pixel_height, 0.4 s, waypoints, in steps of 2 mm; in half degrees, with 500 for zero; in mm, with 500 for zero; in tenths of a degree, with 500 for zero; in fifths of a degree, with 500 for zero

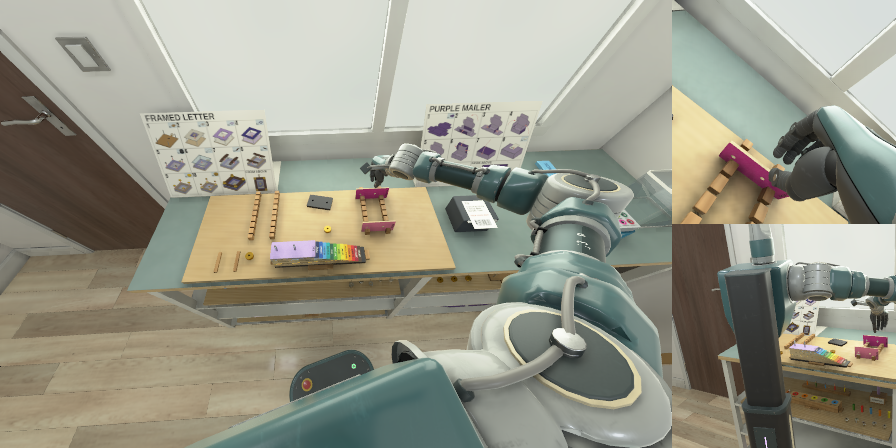R 137 574 566, -5 100 8, -18 -9 98, 12, tips 15 34 125, 21 60 126, 4 60 126, -13 61 122, -28 63 109. Base. Head -18 56. Camera 1466, 0 83 56, 100 0 0

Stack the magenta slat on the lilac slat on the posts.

R375184435504501500501t500501500i500500500m500501500l500500500 B500500500
